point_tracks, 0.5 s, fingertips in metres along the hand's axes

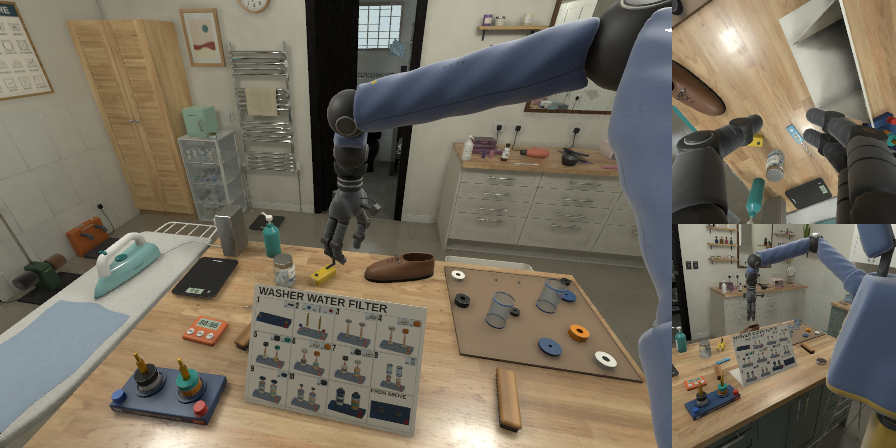R 31 65 816, -1 86 51, -66 37 -65, 55, tips 0 -40 177, 15 38 178, -15 38 178. Base. Camera 786, 0 -86 -51
0: (348.1, 207.5, 0.756)
1: (355.5, 241.5, 0.841)
2: (337.5, 253.5, 0.792)
3 thumb: (0.000, -0.040, 0.177)
4 index: (0.015, 0.038, 0.178)
5 middle: (-0.015, 0.038, 0.178)
base: (0.000, 0.000, 0.000)

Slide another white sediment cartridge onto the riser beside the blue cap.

0: (393.5, 210.1, 0.837)
1: (395.1, 240.2, 0.925)
2: (383.1, 252.2, 0.872)
